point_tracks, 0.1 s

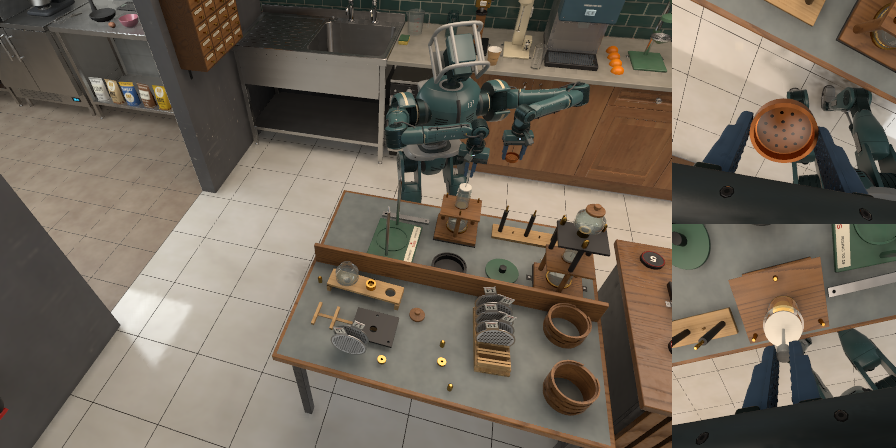R 531 -202 1729, 3 69 72, -95 -19 23, 12. L 752 -288 1845, 5 69 72, -99 -3 10, 59. Base. Camera 1480, -5 -69 -73
0: (473.6, 147.9, 1.643)
1: (471.9, 173.1, 1.726)
2: (463.6, 171.8, 1.733)
10: (518.3, 131.7, 1.759)
11: (501.6, 155.4, 1.849)
12: (520.8, 155.6, 1.841)
base: (0.000, 0.000, 0.000)

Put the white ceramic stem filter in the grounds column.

0: (472.5, 150.3, 1.651)
1: (469.5, 174.9, 1.735)
2: (464.4, 174.1, 1.740)
10: (518.3, 131.6, 1.758)
11: (502.7, 155.3, 1.848)
12: (519.6, 155.6, 1.841)
